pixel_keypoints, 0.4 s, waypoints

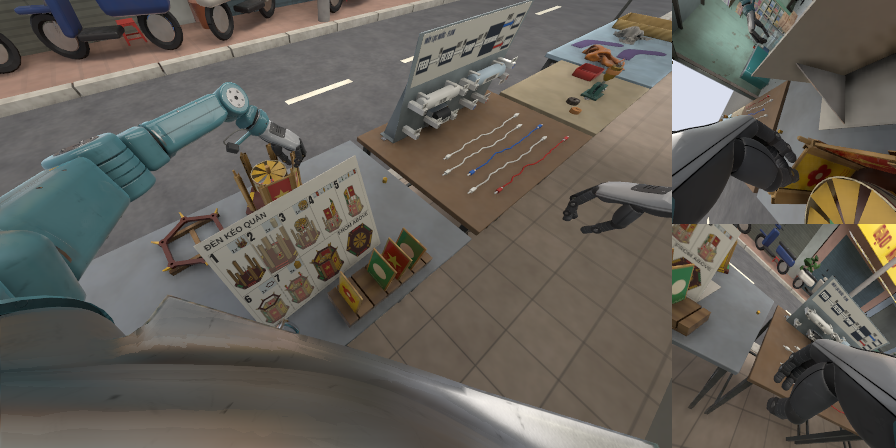R 540 -5 496, 1 53 85, -36 -79 50, 21, tips 15 29 124, 24 65 125, 6 65 125. L -132 -190 682, 4 36 93, -100 -1 4, 6, tips 15 -36 125, 24 -58 125, 6 -56 126. Base. Head 15 56. Camera 646, 0 -56 -83

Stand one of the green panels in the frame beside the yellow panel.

R802440500751508497732482503t500500500i500500500m500500500 L444346457448394464461394464t500506500i500494500m500492500 E499500
